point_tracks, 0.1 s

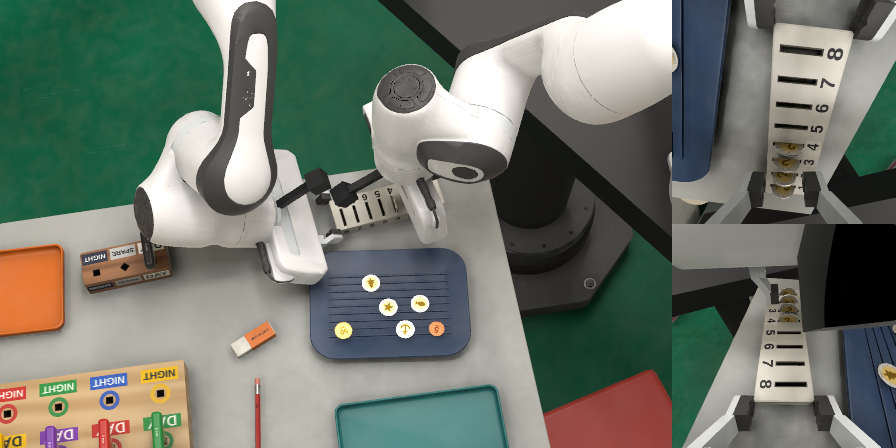R -13 -10 1600, 84 1 54, 26 87 -42, 49. L 101 -44 1581, 6 42 91, -35 -84 41, 31. Camera 1465, -4 -42 -90
0: (252.0, 214.5, 1.535)
1: (319.8, 194.9, 1.615)
2: (332.3, 236.9, 1.585)
10: (406.4, 151.7, 1.472)
11: (400.1, 177.2, 1.591)
12: (413.6, 207.1, 1.570)

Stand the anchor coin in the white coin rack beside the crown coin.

0: (252.2, 214.7, 1.536)
1: (320.6, 197.7, 1.614)
2: (331.6, 234.8, 1.588)
10: (409.0, 163.0, 1.452)
11: (409.1, 183.8, 1.572)
12: (426.6, 212.6, 1.552)
